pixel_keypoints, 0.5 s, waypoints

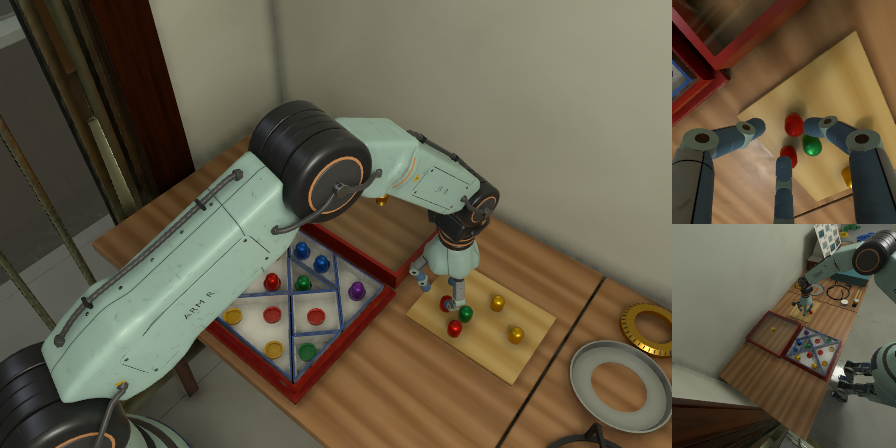R 201 122 1028, 0 66 75, 96 20 -17, 44, tips 0 -30 146, 26 15 147, -26 15 147. Base. Camera 920, -1 -66 -75

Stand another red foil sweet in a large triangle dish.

R622544508593596508630609506t500500500i501500500m499500500 B500500500
